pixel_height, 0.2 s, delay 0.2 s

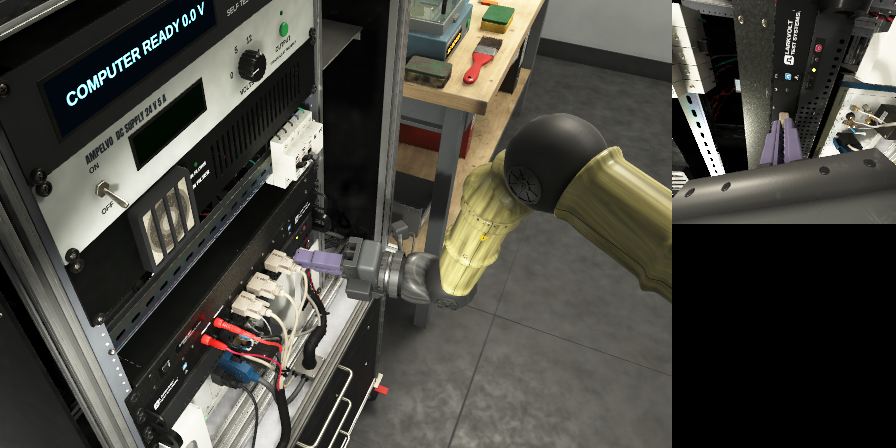R -47 681 639, -96 5 26, 13 94 30, 4. Camera 966, 0 69 72, 100 0 0

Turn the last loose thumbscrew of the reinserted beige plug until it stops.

R303259280443501525496
